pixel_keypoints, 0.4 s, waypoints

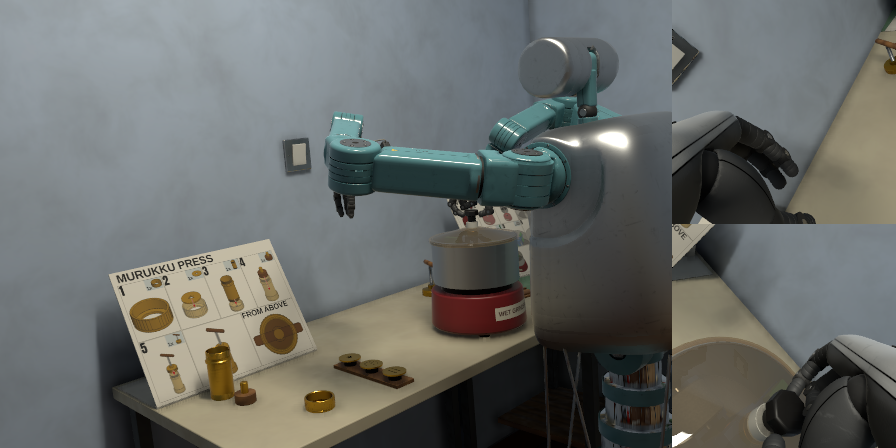R 336 -13 1692, 11 98 14, -75 -1 66, 24, tips 15 20 107, 17 72 108, 6 45 64. L 28 -31 1628, 9 99 13, 28 10 -96, 34, tips 15 -22 125, 24 -72 125, 6 -71 126. Base. Camera 528, -10 -99 -14

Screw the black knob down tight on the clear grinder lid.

R629419500643489511623493490t501498500i499504500m500498509 L506404500t500500500i500500500m500500500 B500500500
